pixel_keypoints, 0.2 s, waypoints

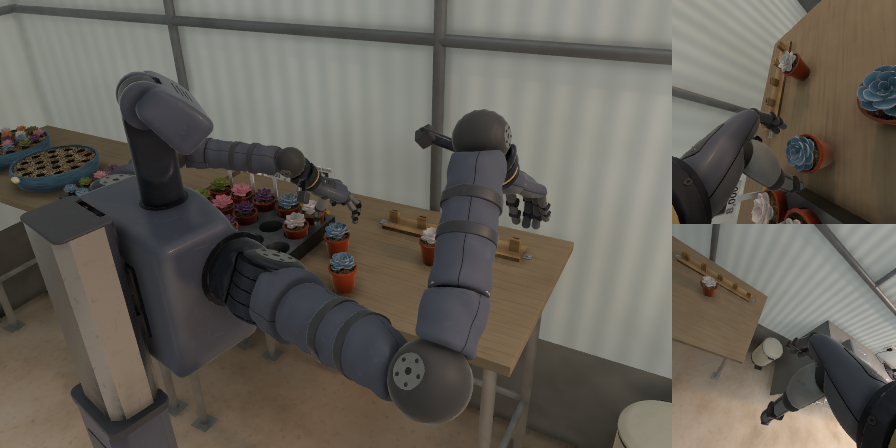R 258 14 936, 6 87 49, 69 -39 61, 96, tips 15 -12 123, 21 106 124, 4 106 125, -13 107 122, -28 104 102. L 0 -12 1570, 2 70 71, -99 12 -9, 83, tips 15 2 125, 24 -95 126, 6 -96 125, -10 -40 66, -21 -40 59. Base. Camera 875, -6 -87 -49

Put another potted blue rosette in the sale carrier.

R669407500t500500500 L498445503479500503520492503t500500500i500500500m500500500r500500500l500500500 B500500500
